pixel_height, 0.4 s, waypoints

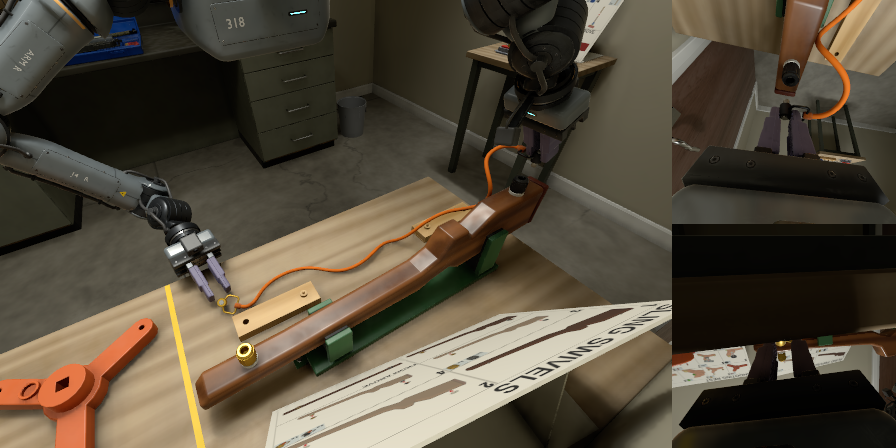R -257 505 364, 60 34 -72, 75 8 66, 23. L 331 284 470, 43 87 25, -50 0 87, 15. Camera 528, -3 68 73, 100 5 0

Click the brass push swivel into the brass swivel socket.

L541148244500500500485
